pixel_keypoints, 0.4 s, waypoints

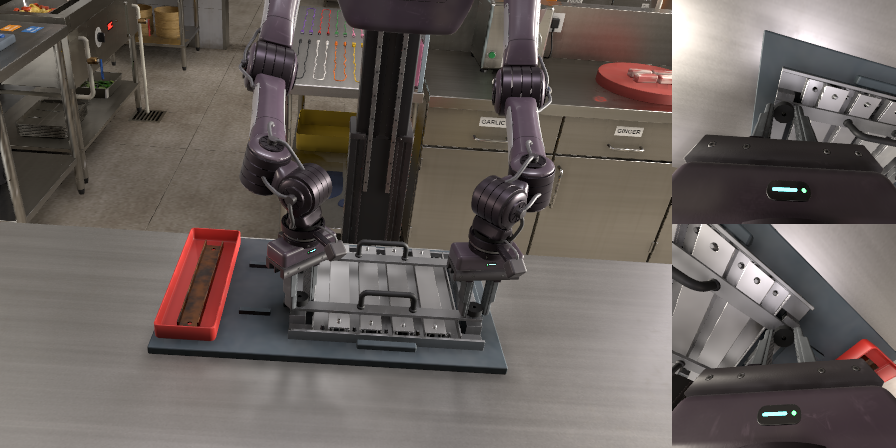R -62 123 1080, -7 85 52, -74 31 -60, 28. L 237 142 1086, -7 85 52, -99 1 -15, 28. Base. Camera 739, 7 -85 -52

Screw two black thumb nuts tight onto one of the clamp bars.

R467519500470607486458605514 L651536500633619508642627491 B500500500
